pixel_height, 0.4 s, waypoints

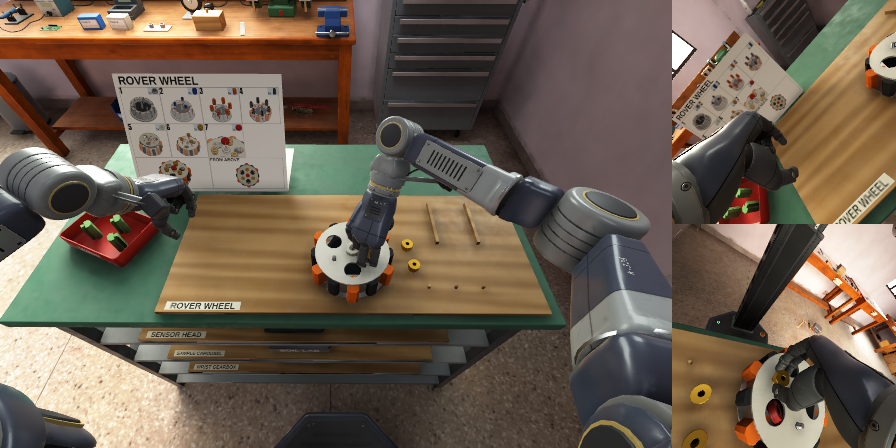R 77 542 343, -1 100 0, -43 0 -90, 17, tips 16 31 123, 24 62 124, 6 64 125, -10 43 56, -22 42 51. L -294 465 366, 0 100 0, -26 0 -96, 23, tips 15 -20 125, 15 -73 126, 7 -44 74, -10 -40 66, -21 -39 60. Base. Head 0 52. Camera 639, 0 79 61, 100 0 0

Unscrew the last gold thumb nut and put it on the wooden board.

R371253098499493499504t500497500i500502500m500502500r500499500l501500500 L182221173500500500499t500500500i500500500m500501500r500500500l501500500 B500500500 E500500
